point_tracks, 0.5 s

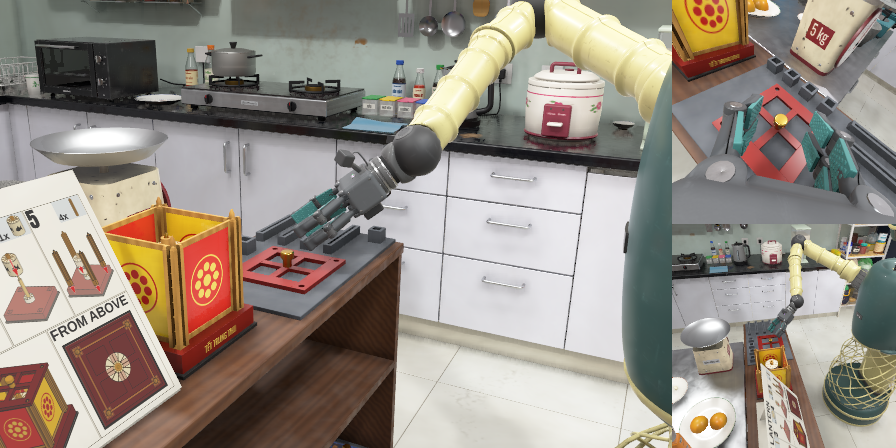R -51 6 1191, -82 57 10, -10 -31 94, 63. Base. Camera 468, 1 -95 -31
0: (362.4, 187.0, 1.178)
1: (307.6, 234.4, 1.151)
2: (304.7, 219.2, 1.230)
base: (0.000, 0.000, 0.000)

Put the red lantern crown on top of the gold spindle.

0: (351.7, 197.0, 1.182)
1: (296.4, 242.2, 1.165)
2: (295.0, 230.4, 1.224)
